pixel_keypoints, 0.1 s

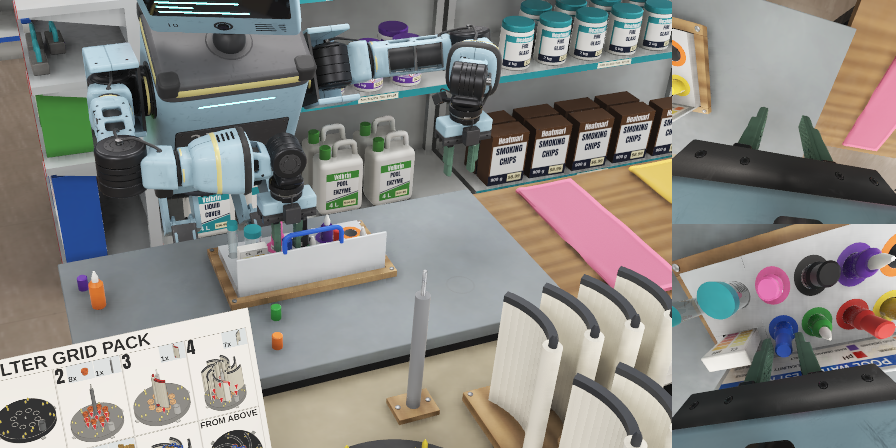R -100 41 1853, -2 83 55, 94 -18 30, 31. L 268 -123 1960, -2 83 55, 94 -18 30, 45. Base. Camera 1142, 2 -83 -55

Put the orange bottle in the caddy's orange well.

R450453500436532499465523501 L627341500
